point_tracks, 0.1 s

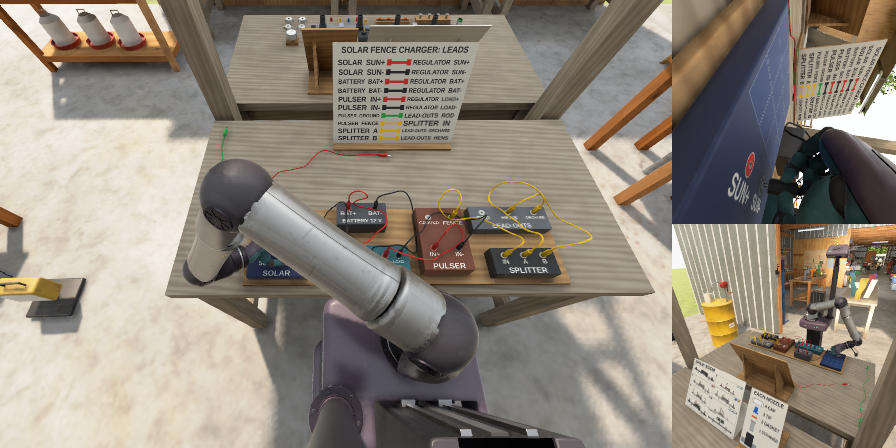R -125 85 787, 81 39 44, 23 -90 37, 0, tips 14 36 106, 19 55 109, 6 45 62, -10 43 56, -22 42 50. Base. Head 0 62. Camera 1642, 0 -47 -88
0: (250.7, 237.5, 0.734)
1: (289.7, 256.5, 0.783)
2: (291.8, 249.9, 0.790)
3: (0.014, 0.036, 0.106)
4: (0.019, 0.055, 0.109)
5: (0.006, 0.045, 0.062)
6: (-0.010, 0.043, 0.056)
7: (-0.022, 0.042, 0.050)
base: (0.000, 0.000, 0.000)
head: (-0.001, 1.081)

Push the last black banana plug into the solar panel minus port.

0: (249.7, 237.8, 0.734)
1: (288.5, 256.8, 0.783)
2: (290.6, 250.2, 0.791)
3: (0.021, 0.059, 0.090)
4: (0.026, 0.029, 0.088)
